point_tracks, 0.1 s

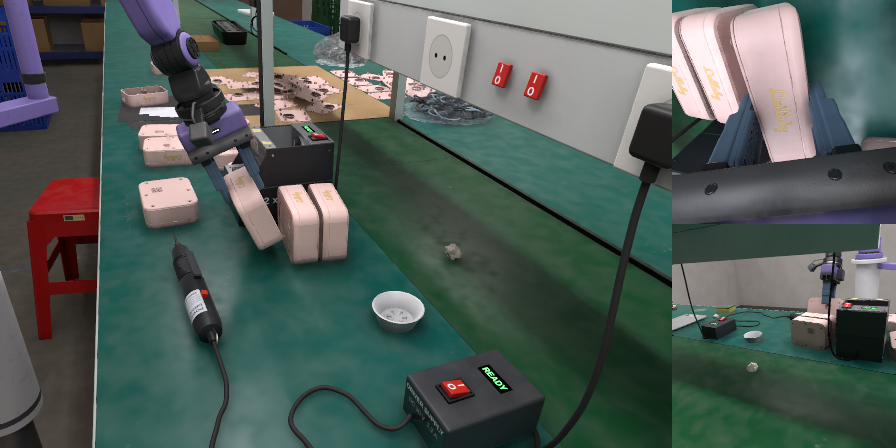R -148 -58 771, 30 77 56, -89 44 -13, 42. Camera 441, 4 -88 -47
0: (206.6, 117.5, 0.704)
1: (258.7, 177.6, 0.775)
2: (222.5, 194.5, 0.767)

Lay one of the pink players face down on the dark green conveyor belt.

0: (206.1, 114.5, 0.702)
1: (257.3, 175.6, 0.772)
2: (223.3, 191.4, 0.765)
